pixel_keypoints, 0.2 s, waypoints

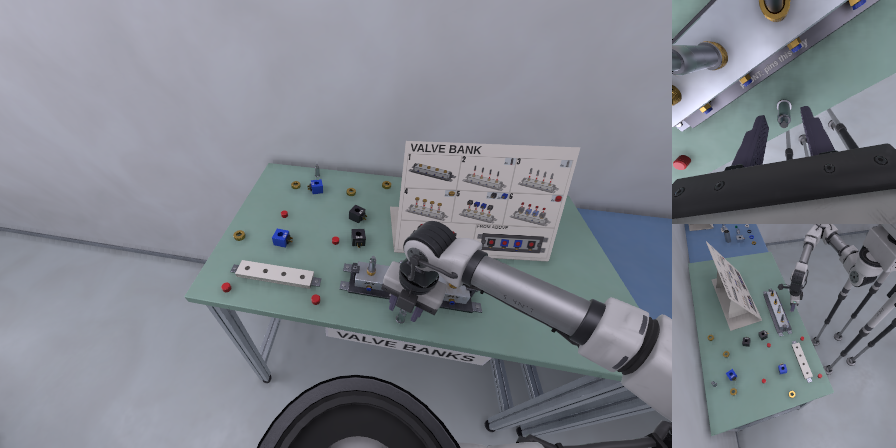R 151 190 601, -1 69 72, 86 37 -35, 40. Base. Camera 613, 0 -69 -72

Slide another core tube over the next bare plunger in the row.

R576590523553622520577641521
